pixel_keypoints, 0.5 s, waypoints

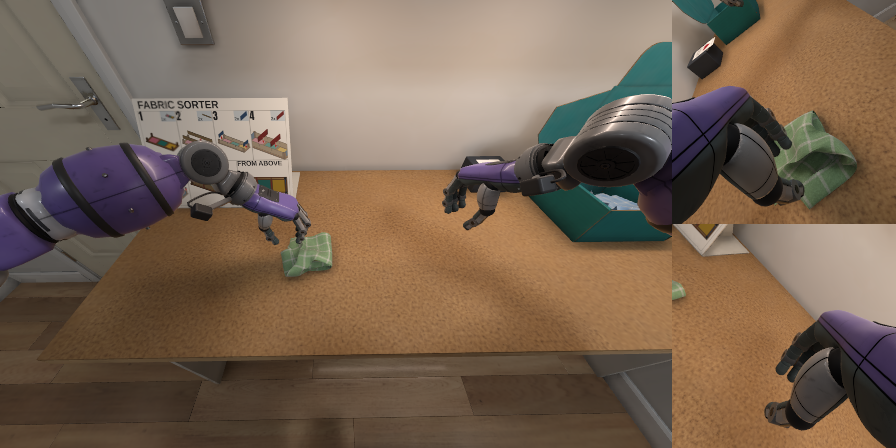R 241 -18 436, -1 69 73, -35 -68 64, 32, tips 15 23 124, 21 70 125, 4 70 125, -13 71 121. L -112 33 510, 2 69 72, -99 12 -10, 36, tips 15 -21 125, 21 -72 125, 4 -72 125, -13 -73 122. Base. Head 0 46. Camera 464, 0 -70 -72

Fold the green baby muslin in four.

R653403501t500500500i500500500m500500500r500501500 L441460499441521504463521493t500500500i500500500m500500500r500500500 B500500500 E500501
